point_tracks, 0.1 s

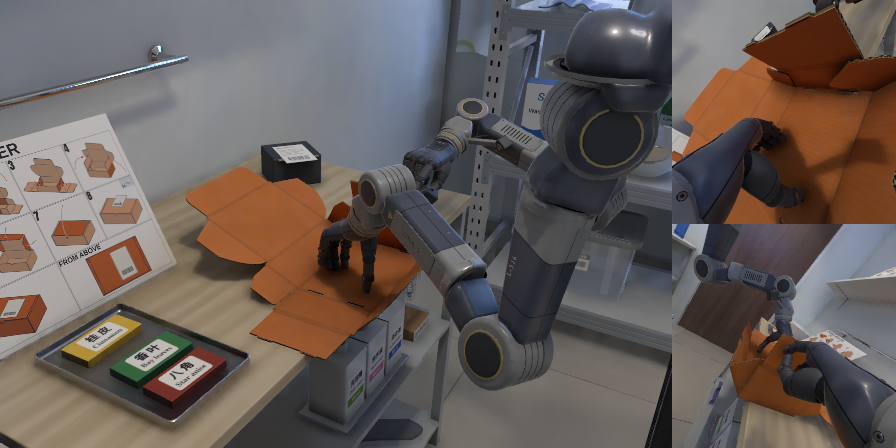R 161 -38 1297, -34 94 3, -54 -17 -82, 0, tips 33 78 94, 29 111 120, 5 40 64, -10 38 59, -22 37 55. L 32 89 1195, -2 91 42, 47 38 -80, 74, tips 15 -3 124, 21 -91 125, 4 -92 126, -12 -92 122, -28 -93 108. Base. Camera 1372, 2 -90 -43
0: (439.2, 145.0, 1.294)
1: (420.4, 204.5, 1.305)
2: (415.9, 202.4, 1.289)
3: (0.033, 0.078, 0.094)
4: (0.029, 0.111, 0.120)
5: (0.005, 0.040, 0.064)
6: (-0.010, 0.038, 0.059)
7: (-0.022, 0.037, 0.055)
10: (355.3, 211.3, 1.145)
11: (366.3, 284.6, 1.158)
12: (340.4, 261.6, 1.232)
13: (0.015, -0.003, 0.124)
14: (0.021, -0.091, 0.125)
15: (0.004, -0.092, 0.126)
16: (-0.012, -0.092, 0.122)
17: (-0.028, -0.093, 0.108)
base: (0.000, 0.000, 0.000)

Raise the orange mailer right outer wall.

0: (441.4, 122.7, 1.289)
1: (423.6, 182.7, 1.308)
2: (418.4, 180.9, 1.292)
3: (0.033, 0.078, 0.095)
4: (0.029, 0.110, 0.120)
6: (-0.010, 0.038, 0.058)
10: (351.3, 214.5, 1.150)
11: (361.7, 288.6, 1.154)
12: (340.2, 266.3, 1.236)
13: (0.014, -0.003, 0.124)
15: (0.003, -0.095, 0.127)
17: (-0.027, -0.093, 0.108)
